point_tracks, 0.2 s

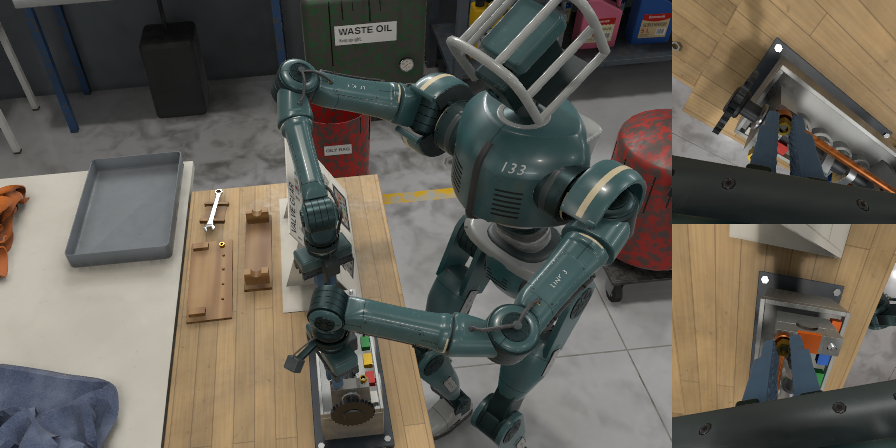R -21 133 1422, 5 72 69, 88 -36 30, 14. L -3 288 1260, 5 72 70, -49 -59 64, 12. Base. Camera 1257, -5 -73 -68
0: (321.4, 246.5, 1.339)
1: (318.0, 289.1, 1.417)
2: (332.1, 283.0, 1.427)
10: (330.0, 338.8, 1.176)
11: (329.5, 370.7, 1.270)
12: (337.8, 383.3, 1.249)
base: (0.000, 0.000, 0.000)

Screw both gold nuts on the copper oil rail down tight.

0: (321.5, 246.5, 1.339)
1: (316.2, 291.5, 1.412)
2: (333.9, 280.6, 1.432)
10: (330.4, 339.0, 1.174)
11: (332.6, 372.8, 1.265)
12: (335.9, 381.5, 1.251)
